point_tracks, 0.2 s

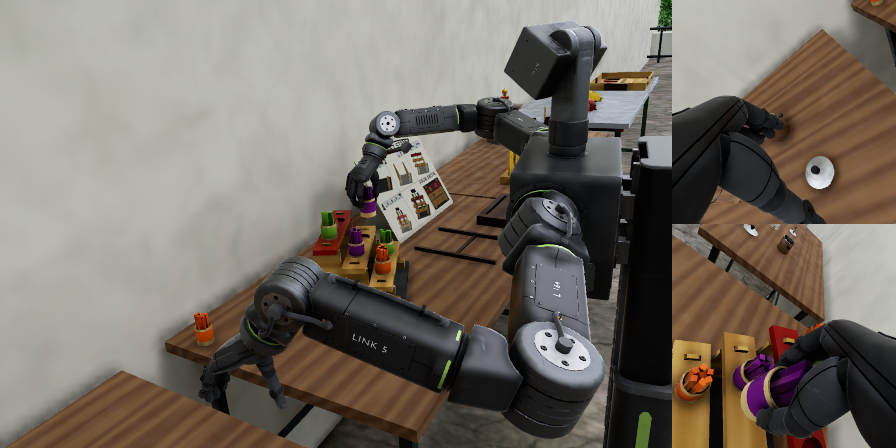R 80 -56 1426, 10 93 35, -72 31 -62, 34, tips 12 14 105, 18 60 105, 3 61 105, -10 54 102, -23 56 92. L -117 231 756, 9 93 36, 90 8 -43, 81, tips 13 10 103, 18 -89 104, 3 -90 105, -11 -90 102, -24 -88 86. Base. Camera 728, -9 -93 -36
0: (362.6, 155.7, 1.384)
1: (373.4, 198.3, 1.443)
2: (359.1, 204.3, 1.410)
3: (0.012, 0.014, 0.105)
4: (0.018, 0.060, 0.105)
5: (0.003, 0.061, 0.105)
6: (-0.010, 0.054, 0.102)
7: (-0.023, 0.056, 0.092)
10: (234.8, 316.4, 0.713)
11: (280.4, 401.0, 0.735)
12: (218.5, 385.7, 0.777)
13: (0.013, 0.010, 0.103)
14: (0.018, -0.089, 0.104)
15: (0.003, -0.090, 0.105)
16: (-0.011, -0.090, 0.102)
17: (-0.024, -0.088, 0.086)
base: (0.000, 0.000, 0.000)

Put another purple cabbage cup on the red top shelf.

0: (344.1, 150.3, 1.423)
1: (354.0, 193.1, 1.475)
2: (341.6, 196.5, 1.458)
3: (0.013, 0.027, 0.103)
4: (0.018, 0.053, 0.104)
5: (0.003, 0.056, 0.104)
10: (234.9, 316.4, 0.713)
11: (280.4, 401.1, 0.735)
12: (218.5, 385.7, 0.777)
